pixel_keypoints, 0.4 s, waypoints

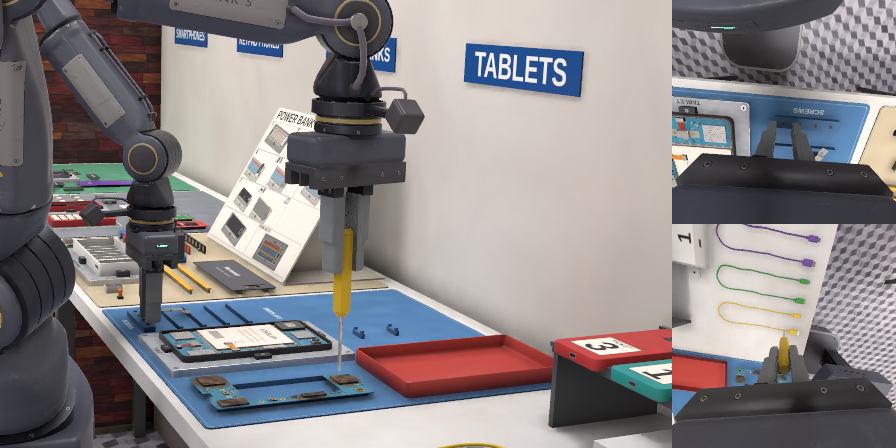R 7 33 1071, -4 98 18, -77 9 -63, 15. L -265 125 1597, -4 98 18, -41 -18 89, 21. Base. Camera 1301, 4 -98 -18

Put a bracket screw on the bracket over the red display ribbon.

R511364500514548496498551504 L317505500312623500319634500 B500500500
